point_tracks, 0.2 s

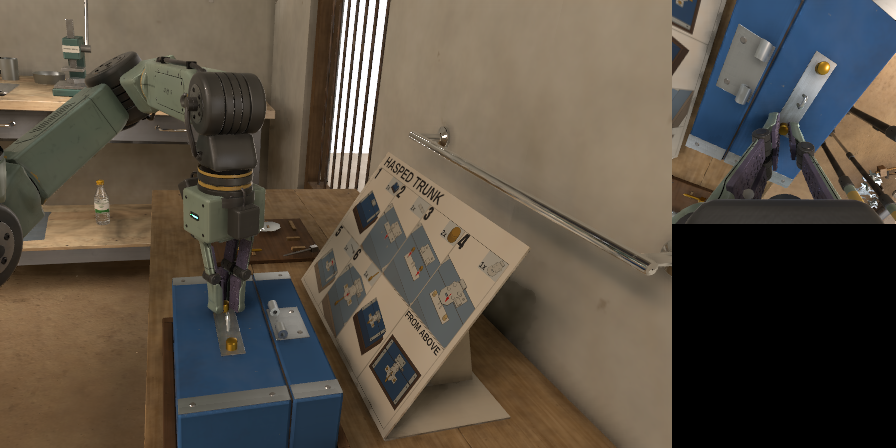R -145 93 670, -9 92 37, -68 22 -70, 10. Base. Camera 1298, 10 -92 -38
0: (224.0, 208.2, 0.626)
1: (232.3, 291.7, 0.681)
2: (212.6, 299.1, 0.660)
base: (0.000, 0.000, 0.000)

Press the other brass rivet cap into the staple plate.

0: (223.9, 208.3, 0.625)
1: (235.4, 290.5, 0.685)
2: (209.2, 300.4, 0.656)
